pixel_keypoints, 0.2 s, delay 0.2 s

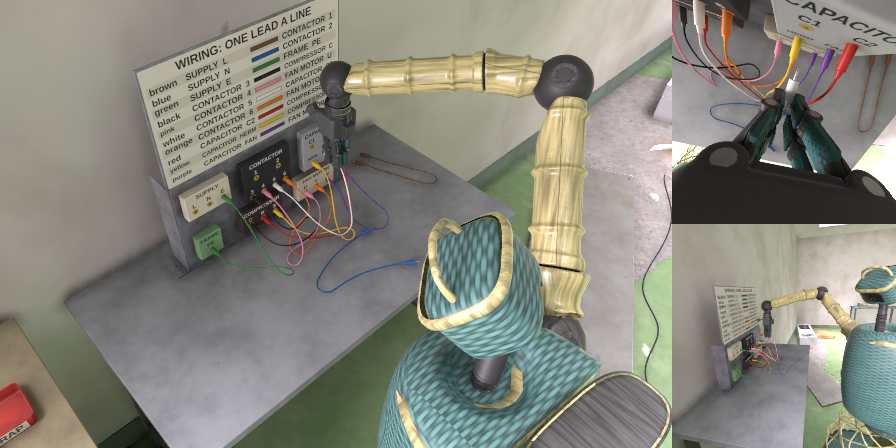R 0 -171 1517, -3 68 73, 74 -48 47, 10. Base. Camera 1193, 0 -70 -72

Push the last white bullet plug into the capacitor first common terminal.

R493341510490399511495394508 B500500500
